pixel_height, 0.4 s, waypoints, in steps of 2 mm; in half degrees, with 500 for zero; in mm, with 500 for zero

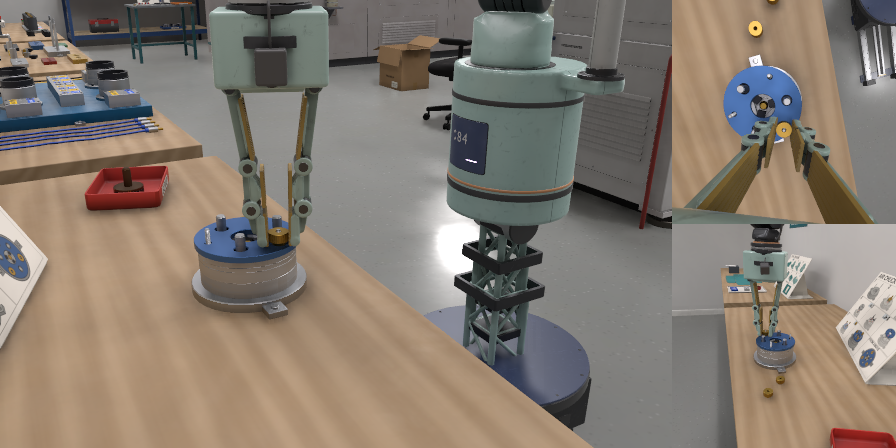R -70 286 719, 0 100 -1, 100 0 8, 23. Camera 1231, 0 37 93, 100 1 0

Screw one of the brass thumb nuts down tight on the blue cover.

R277222472500501500515
